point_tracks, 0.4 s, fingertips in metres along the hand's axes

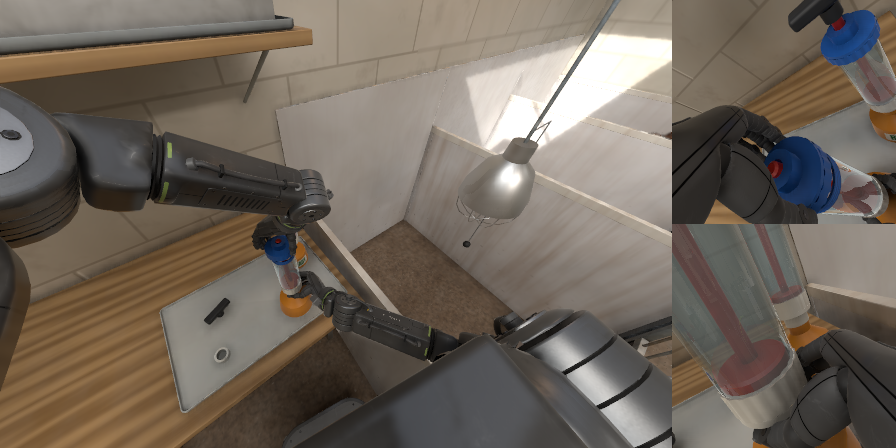R -132 188 680, -90 27 35, 4 -74 67, 33, tips 13 11 104, 17 57 105, 4 56 105, -10 59 102, -22 59 92. L -130 51 525, -2 76 65, 88 32 -34, 62, tips 12 -4 105, 18 -79 105, 3 -79 105, -10 -73 102, -23 -75 91. Base. Camera 1571, 0 -69 -73
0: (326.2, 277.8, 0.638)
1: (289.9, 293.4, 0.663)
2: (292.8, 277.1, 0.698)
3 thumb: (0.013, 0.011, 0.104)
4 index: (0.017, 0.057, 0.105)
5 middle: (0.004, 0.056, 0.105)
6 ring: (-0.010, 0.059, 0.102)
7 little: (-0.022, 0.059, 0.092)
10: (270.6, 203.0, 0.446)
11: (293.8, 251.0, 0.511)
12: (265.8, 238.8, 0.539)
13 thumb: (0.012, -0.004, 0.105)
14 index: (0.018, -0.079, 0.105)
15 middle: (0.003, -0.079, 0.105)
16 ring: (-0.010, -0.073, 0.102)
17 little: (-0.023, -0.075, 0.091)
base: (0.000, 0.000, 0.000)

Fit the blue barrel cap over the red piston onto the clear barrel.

0: (326.3, 278.0, 0.640)
1: (290.4, 291.3, 0.669)
2: (292.5, 279.7, 0.695)
3 thumb: (0.012, 0.047, 0.093)
4 index: (0.017, 0.043, 0.101)
5 middle: (0.004, 0.046, 0.101)
6 ring: (-0.010, 0.053, 0.101)
7 little: (-0.027, 0.054, 0.092)
10: (271.8, 207.3, 0.455)
11: (291.9, 252.8, 0.522)
12: (269.2, 242.7, 0.545)
13 thumb: (0.014, -0.039, 0.098)
14 index: (0.017, -0.056, 0.104)
15 middle: (0.004, -0.068, 0.105)
16 ring: (-0.010, -0.071, 0.102)
